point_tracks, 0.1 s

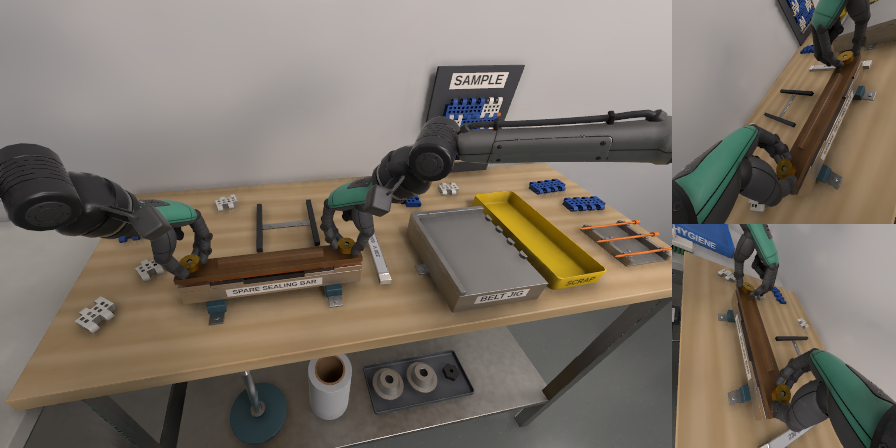R 18 33 515, -2 78 62, -83 -36 43, 21, tips 15 29 124, 23 64 125, 6 66 125, -9 41 57, -21 40 52. L -226 61 474, -2 78 63, -34 58 -74, 21, tips 16 -31 124, 24 -65 125, 6 -68 126, -10 -41 58, -21 -40 52. Base. Head -12 31. Camera 1298, 3 -78 -63
0: (348.9, 181.0, 0.440)
1: (355.8, 247.7, 0.506)
2: (335.5, 238.2, 0.523)
3: (0.015, 0.029, 0.124)
4: (0.023, 0.064, 0.125)
5: (0.006, 0.066, 0.125)
6: (-0.009, 0.041, 0.057)
7: (-0.021, 0.040, 0.052)
10: (163.2, 197.7, 0.399)
11: (179.3, 271.3, 0.459)
12: (197.5, 253.5, 0.489)
13: (0.016, -0.031, 0.124)
14: (0.024, -0.065, 0.125)
15: (0.006, -0.068, 0.126)
16: (-0.010, -0.041, 0.058)
17: (-0.021, -0.040, 0.052)
base: (0.000, 0.000, 0.000)
head: (-0.202, 0.549)

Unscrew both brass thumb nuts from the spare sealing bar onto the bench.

0: (349.3, 180.2, 0.440)
1: (352.8, 243.6, 0.513)
2: (337.8, 240.9, 0.517)
3: (0.016, 0.044, 0.119)
4: (0.022, 0.055, 0.123)
5: (0.006, 0.059, 0.122)
6: (-0.010, 0.041, 0.057)
7: (-0.021, 0.041, 0.051)
10: (161.7, 197.1, 0.399)
11: (184.6, 267.3, 0.465)
12: (190.6, 255.0, 0.485)
13: (0.015, -0.045, 0.120)
14: (0.022, -0.056, 0.123)
15: (0.005, -0.057, 0.122)
16: (-0.010, -0.042, 0.057)
